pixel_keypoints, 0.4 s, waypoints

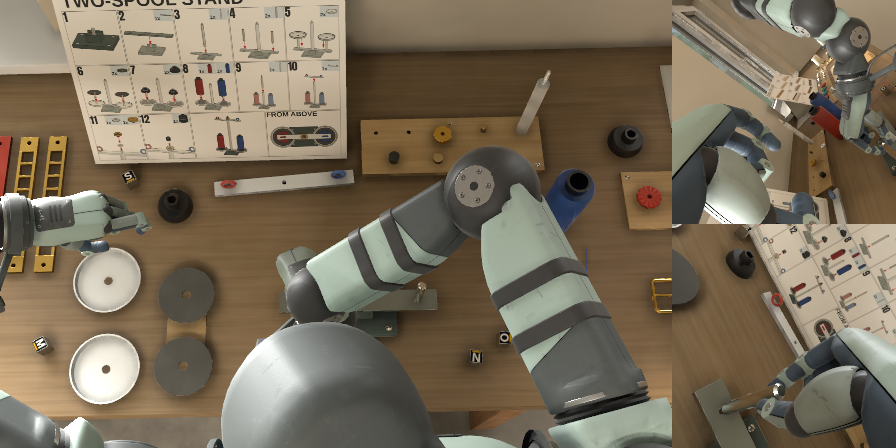R -57 89 1096, 1 34 94, -36 -87 32, 1, tips 12 30 104, 13 48 105, 6 38 53, -9 36 47. L -248 18 914, 42 22 88, -88 35 33, 28, tips 13 -11 90, 13 -67 91, 5 -36 62, -8 -34 55. Base. Camera 1935, -1 -35 -94

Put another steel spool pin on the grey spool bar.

R454557504462602504458586503t501513496i502488496m500500500r500500500 L217487500277530499305512501t500500500i500499500m500499500r500500499 B500500500
